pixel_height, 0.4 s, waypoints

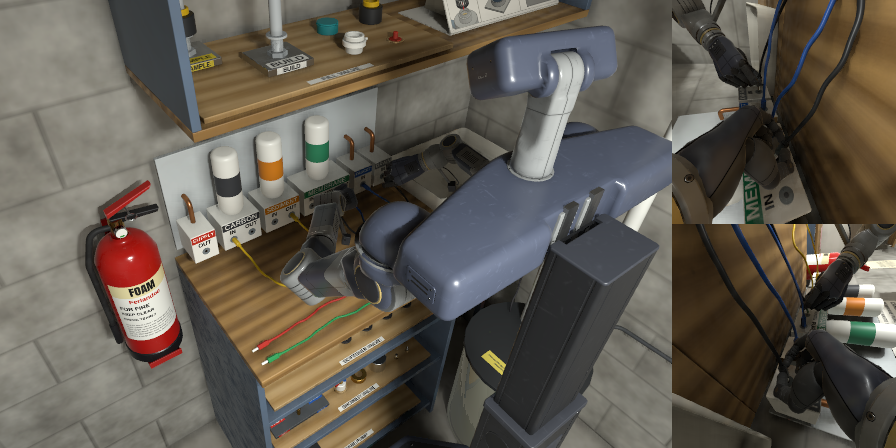R 179 971 1353, -44 68 58, -80 0 -60, 2, tips 18 34 107, 18 57 109, 7 45 62, -10 43 55, -22 42 50. L 7 978 1228, -41 68 60, -82 0 -57, 2, tips 17 -34 106, 19 -57 108, 7 -45 62, -10 -44 55, -22 -42 51. Base. Camera 1040, 1 65 76, 100 -1 0

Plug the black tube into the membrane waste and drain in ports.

R385180070500500500498t501508495i501492495m500500500r500500500l500500500 L332207057500500500499t502493497i501508496m500499499r500500500l500500500 B500500500
